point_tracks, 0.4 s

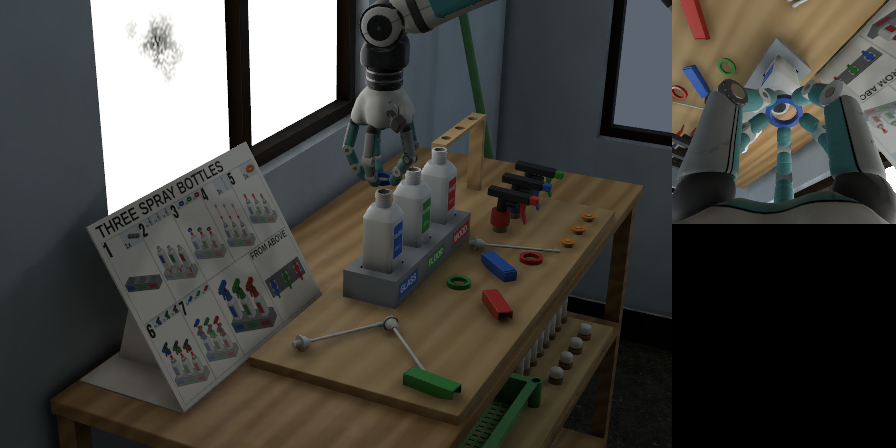R 76 -84 1807, -1 92 40, -73 -28 62, 37, tips 0 -27 146, 26 -8 146, 16 22 146, -16 22 146, -25 -8 146. Base. Camera 882, 1 -92 -40
0: (382.7, 102.4, 1.760)
1: (394.0, 176.6, 1.789)
2: (367.7, 168.0, 1.825)
3: (0.000, -0.027, 0.146)
4: (0.026, -0.008, 0.146)
5: (0.016, 0.022, 0.146)
6: (-0.016, 0.022, 0.146)
7: (-0.025, -0.008, 0.146)
base: (0.000, 0.000, 0.000)

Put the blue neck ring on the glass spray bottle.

0: (384.6, 106.8, 1.774)
1: (392.7, 179.0, 1.809)
2: (373.5, 172.8, 1.835)
3: (0.000, -0.020, 0.143)
4: (0.017, -0.006, 0.142)
5: (0.011, 0.014, 0.142)
6: (-0.011, 0.015, 0.142)
7: (-0.017, -0.005, 0.142)
